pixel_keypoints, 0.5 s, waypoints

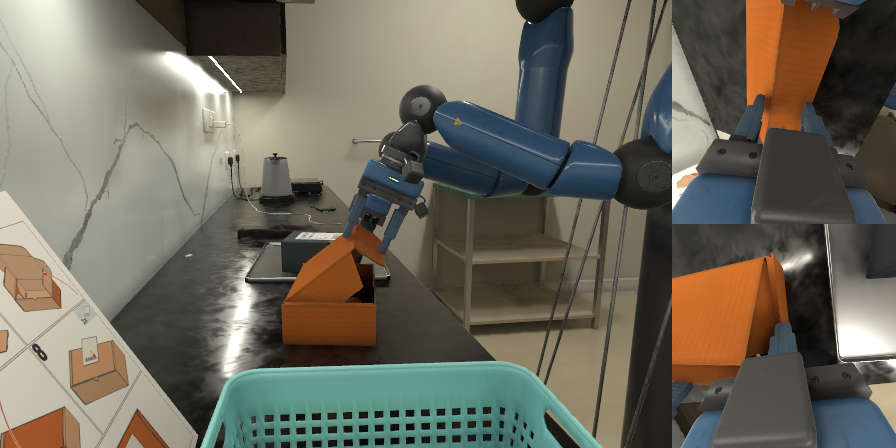R 38 63 902, -38 93 3, 1 -3 100, 0. L 50 23 756, -39 90 20, 92 39 1, 54. Base. Camera 1167, -1 -98 -18

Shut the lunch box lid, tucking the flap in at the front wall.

R540466500518551498518549504 L560464512537569512505539510 B500500500
